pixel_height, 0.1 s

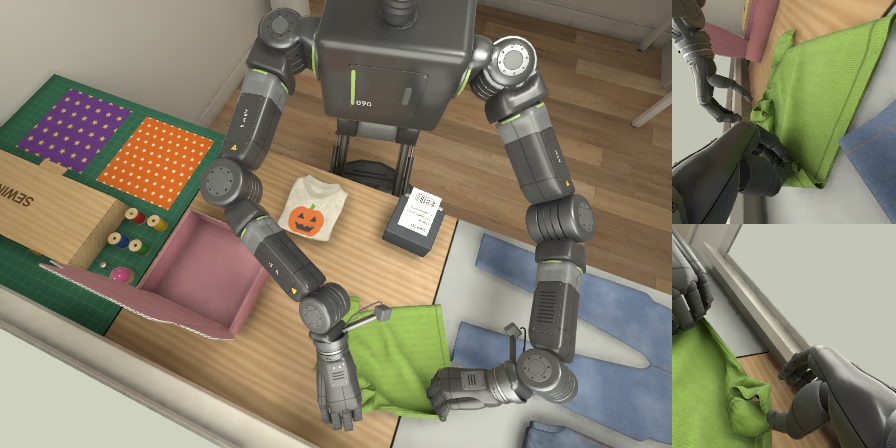R 19 697 -100, 6 94 -34, 18 -35 -92, 43, tips 15 18 125, 21 76 126, 4 76 126, -13 77 122, -28 79 109. L 221 741 -110, -13 85 -51, 97 0 -25, 0, tips 17 -50 120, 22 -60 126, 4 -54 124, -12 -48 120, -28 -53 110. Base. Camera 779, -1 93 37, 100 1 0

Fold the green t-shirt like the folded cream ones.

R341387108504502500504t500498500i500502500m500502500r500500500l500502500 L443398037t503477487i498522491m501508496r500500500l500500500 B500500500
